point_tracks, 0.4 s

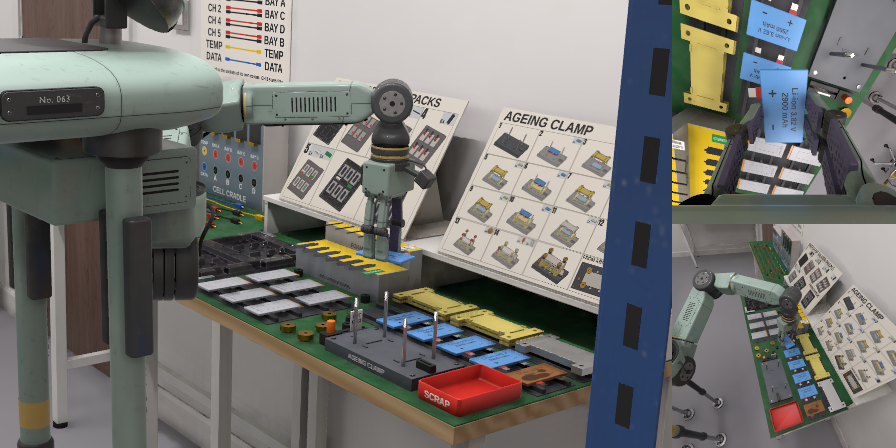R 84 37 1891, -4 97 24, -58 17 -79, 47. Base. Camera 1424, 4 -97 -23
0: (387.9, 175.2, 1.862)
1: (395.2, 241.2, 1.918)
2: (373.4, 248.7, 1.864)
base: (0.000, 0.000, 0.000)

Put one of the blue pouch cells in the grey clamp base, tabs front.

0: (392.2, 166.4, 1.808)
1: (382.8, 234.0, 1.863)
2: (394.3, 242.8, 1.809)
